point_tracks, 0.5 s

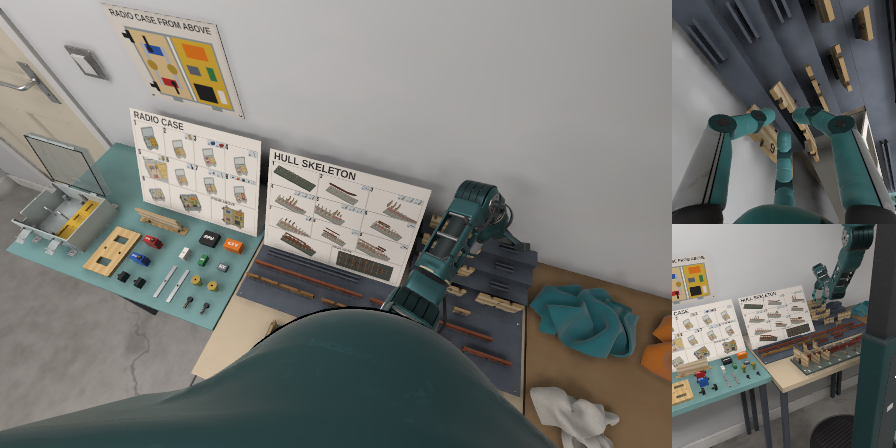R 345 42 803, 3 44 89, -98 18 -6, 26, tips 0 -21 152, 18 10 153, -19 11 152. Base. Camera 1642, 0 -53 -85
0: (486.8, 218.1, 0.695)
1: (476.5, 237.7, 0.804)
2: (459.5, 241.0, 0.801)
3: (0.000, -0.021, 0.152)
4: (0.018, 0.010, 0.153)
5: (-0.019, 0.011, 0.152)
base: (0.000, 0.000, 0.000)

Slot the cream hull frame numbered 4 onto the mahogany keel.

0: (480.2, 226.9, 0.727)
1: (471.1, 244.6, 0.836)
2: (454.8, 247.8, 0.833)
3: (0.000, -0.021, 0.153)
4: (0.018, 0.011, 0.153)
